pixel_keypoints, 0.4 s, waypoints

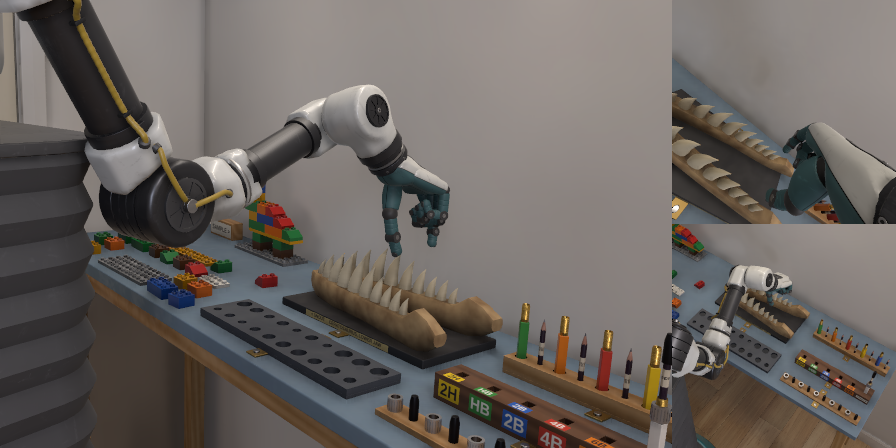R 116 28 1100, 8 98 17, 78 -17 61, 38, tips 15 11 124, 15 83 125, 6 43 72, -10 39 64, -22 39 57. Base. Camera 1195, 4 -98 -20

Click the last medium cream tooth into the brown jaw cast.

R543384412531522410564510416t500498500i500501500m500500503r500501502l501500503 B500500500
